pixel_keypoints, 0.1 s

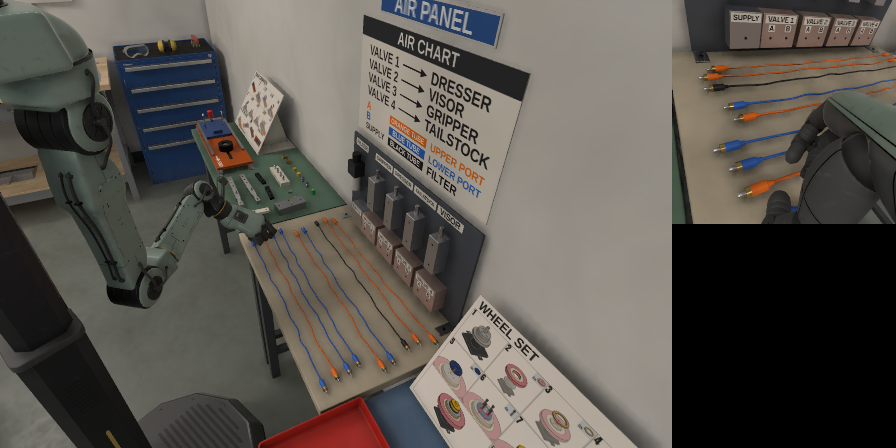R -258 39 1362, 12 51 85, 94 21 -26, 20, tips 22 29 129, 23 83 130, 8 52 90, -13 48 80. Base. Camera 889, 1 -80 -60

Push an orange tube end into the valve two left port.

R413488505418514506431517503t500500500m500500500r500500500 B500500500
